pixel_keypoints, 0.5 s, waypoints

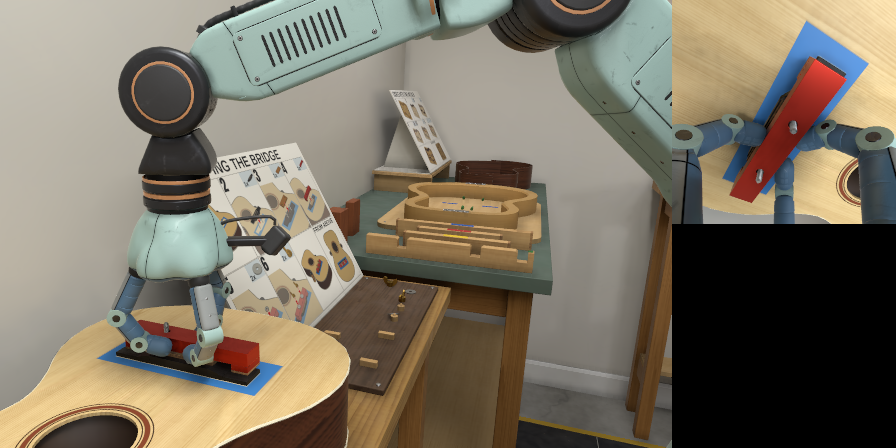R -149 128 524, -2 97 26, -36 23 -90, 27, tips 0 -25 133, 15 10 132, -18 11 131. Base. Camera 354, 2 -97 -24

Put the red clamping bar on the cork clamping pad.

R344518500369670514329713484t500491501i512506500m492505500 B500500500
